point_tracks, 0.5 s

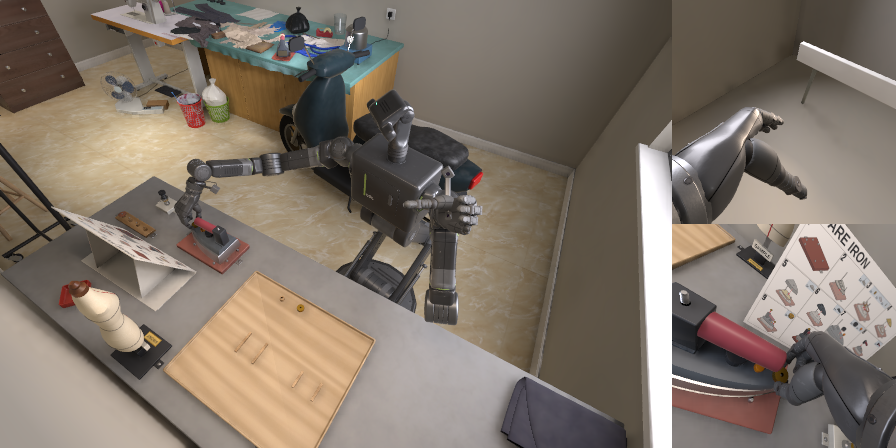R -557 0 1305, -1 67 74, -59 60 -54, 10, tips 11 29 124, 18 63 125, 7 45 70, -10 42 62, -21 41 56. L 183 -37 616, -79 -2 -62, -62 -2 79, 96, tips 15 12 123, 21 -106 124, 4 -106 125, -13 -107 122, -28 -104 102. Base. Camera 1088, 3 -67 -74
0: (183.8, 201.2, 1.216)
1: (196.8, 220.7, 1.314)
2: (190.6, 225.3, 1.297)
3: (0.011, 0.029, 0.124)
4: (0.018, 0.063, 0.125)
5: (0.007, 0.045, 0.070)
6: (-0.010, 0.042, 0.062)
7: (-0.021, 0.041, 0.056)
10: (468.1, 206.2, 0.690)
11: (408.7, 203.7, 0.662)
12: (461.9, 202.3, 0.570)
13: (0.015, 0.012, 0.123)
14: (0.021, -0.106, 0.124)
15: (0.004, -0.106, 0.125)
16: (-0.013, -0.107, 0.122)
17: (-0.028, -0.104, 0.102)
base: (0.000, 0.000, 0.000)

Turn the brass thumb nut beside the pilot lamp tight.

0: (183.8, 201.2, 1.217)
1: (197.7, 220.2, 1.316)
2: (189.9, 225.8, 1.296)
3: (0.008, 0.025, 0.124)
4: (0.021, 0.067, 0.125)
5: (0.007, 0.045, 0.069)
6: (-0.010, 0.042, 0.061)
10: (468.1, 206.1, 0.690)
11: (408.7, 203.7, 0.662)
12: (461.9, 202.2, 0.570)
